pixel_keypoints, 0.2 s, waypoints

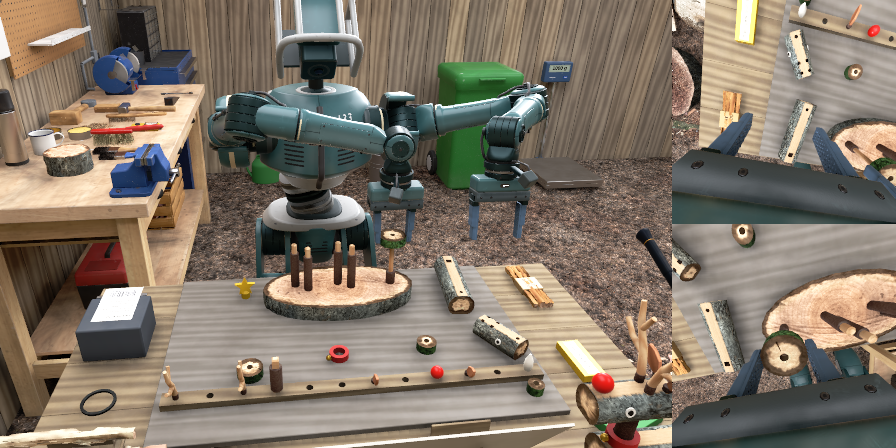R 124 28 1134, 0 89 45, -99 5 -11, 57. L 333 18 1088, 1 95 31, -100 4 -9, 84. Base. Camera 1556, 1 -89 -46

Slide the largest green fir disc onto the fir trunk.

R558451505569524505540527506 L662428500633513500681510500 B500500500
